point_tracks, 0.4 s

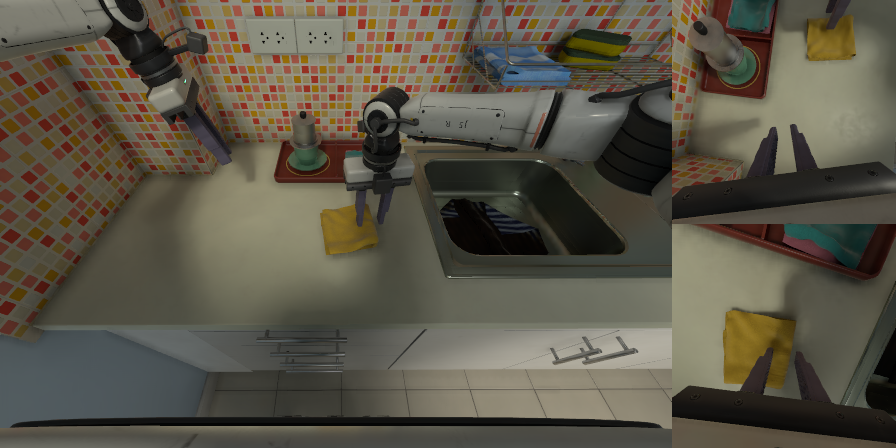R 82 -12 583, 0 64 77, 99 -11 9, 40. L -255 -158 548, 24 57 79, 27 74 -62, 24. Base. Head 0 50. Camera 471, 0 -64 -77
0: (375.2, 179.3, 0.491)
1: (356.7, 219.2, 0.581)
2: (381.1, 216.6, 0.586)
10: (184.4, 102.6, 0.454)
11: (222.9, 158.9, 0.535)
12: (223.2, 148.1, 0.562)
base: (0.000, 0.000, 0.000)
head: (0.001, 0.878)

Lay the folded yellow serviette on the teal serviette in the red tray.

0: (374.1, 184.9, 0.502)
1: (356.1, 223.1, 0.592)
2: (380.0, 220.5, 0.597)
10: (184.3, 102.6, 0.454)
11: (222.8, 158.9, 0.535)
12: (223.1, 148.0, 0.562)
head: (0.001, 0.877)
